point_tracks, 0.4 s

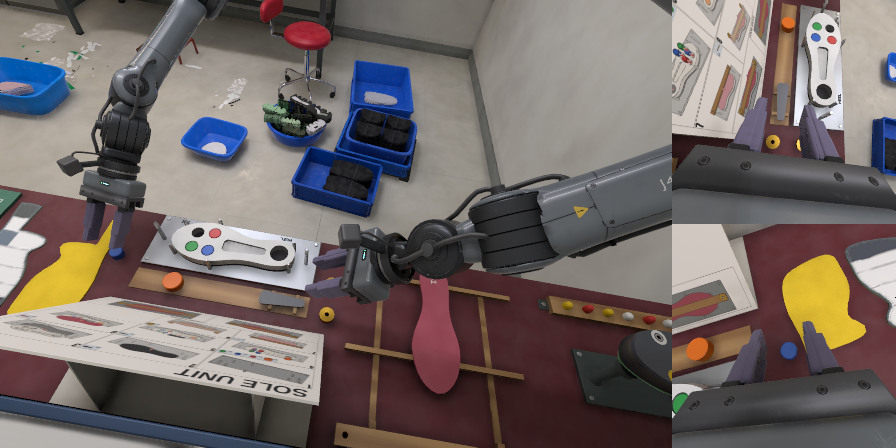R -451 27 639, -27 96 10, -96 -28 7, 45. L -26 85 529, -75 26 60, 20 -78 59, 40. Base. Camera 646, 10 -58 -81
0: (115.7, 176.9, 0.626)
1: (118.4, 241.5, 0.636)
2: (88.4, 232.2, 0.641)
10: (381.3, 261.1, 0.456)
11: (322.8, 259.6, 0.546)
12: (314.4, 292.5, 0.511)
base: (0.000, 0.000, 0.000)

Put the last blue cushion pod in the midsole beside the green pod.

0: (123.4, 189.8, 0.655)
1: (126.2, 251.3, 0.666)
2: (97.3, 242.3, 0.671)
10: (381.4, 261.1, 0.456)
11: (323.0, 259.7, 0.546)
12: (314.5, 292.5, 0.511)
